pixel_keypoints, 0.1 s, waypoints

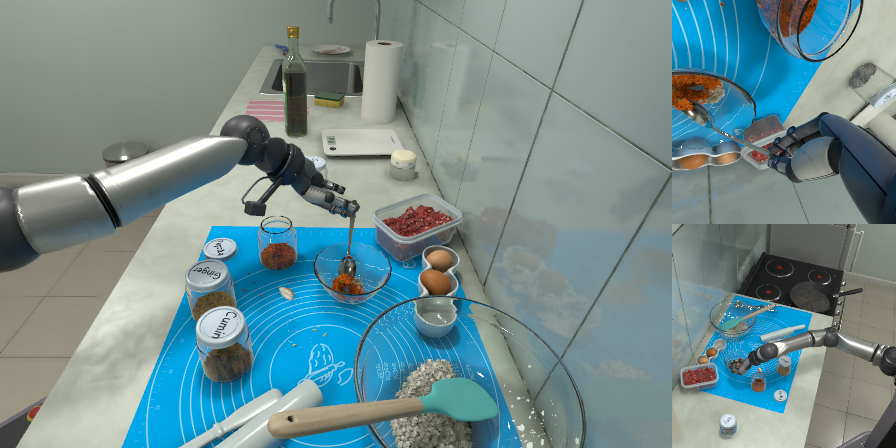R 25 -25 643, 91 40 -2, -3 11 99, 0, tips 12 35 104, 21 43 105, 5 44 105, -8 36 47. Camera 472, 3 -81 -59

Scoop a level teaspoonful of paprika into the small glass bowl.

R442428418515470459512468460t501518492i497490496m500492495r500500500
